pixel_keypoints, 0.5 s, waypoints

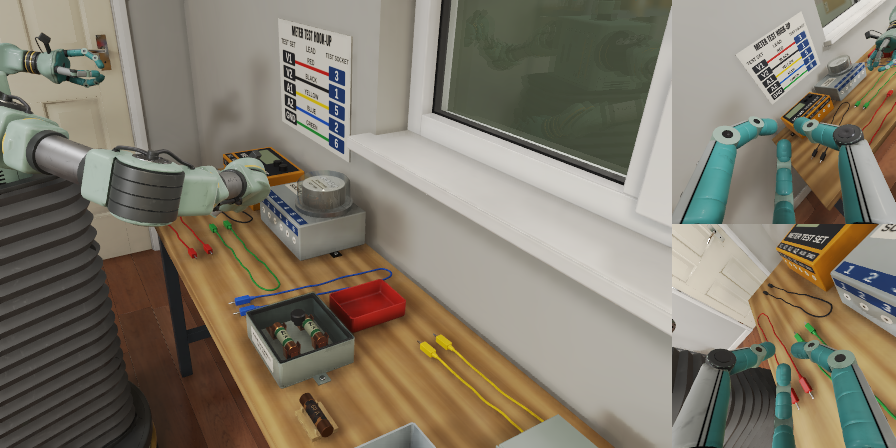R -261 -63 1239, -39 7 92, 45 89 12, 21, tips 0 -20 146, 16 9 146, -16 9 146. L -647 -413 1465, 99 13 8, 1 45 -89, 22, tips 0 21 146, 15 -9 145, -15 -9 145. Base. Camera 1397, 0 -89 -45

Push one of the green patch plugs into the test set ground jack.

R413470583390477569398504564t500499501i503502501m497502501 L218262500259276498267270503t500501501i504498502m496498502 B500500500
